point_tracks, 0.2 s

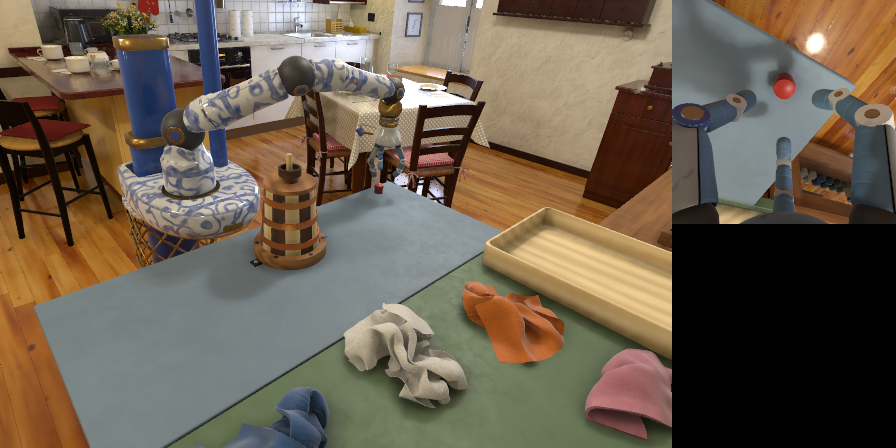R 153 -173 1384, -5 87 49, 78 -27 56, 63, tips 0 -39 147, 34 20 147, -35 20 147. Base. Camera 598, 4 -87 -49
0: (386.4, 133.3, 1.326)
1: (372.9, 172.0, 1.361)
2: (391.5, 167.0, 1.408)
3: (0.000, -0.039, 0.147)
4: (0.034, 0.020, 0.147)
5: (-0.035, 0.020, 0.147)
base: (0.000, 0.000, 0.000)

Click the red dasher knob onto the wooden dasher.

0: (386.5, 139.2, 1.335)
1: (373.5, 177.6, 1.370)
2: (392.1, 172.1, 1.417)
5: (-0.035, 0.021, 0.147)
